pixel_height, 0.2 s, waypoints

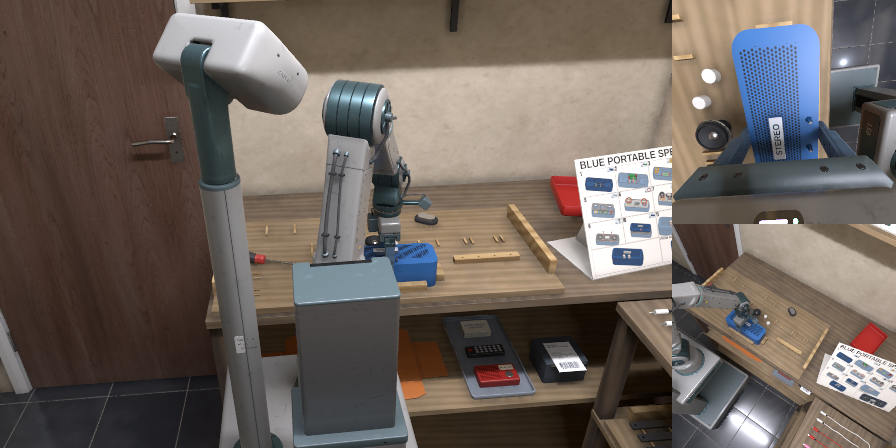R 104 733 1136, 0 100 -1, 7 -1 -100, 89. Base. Camera 820, -1 49 87, 100 2 0

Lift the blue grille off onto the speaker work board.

R385253092500506500490 B500500500
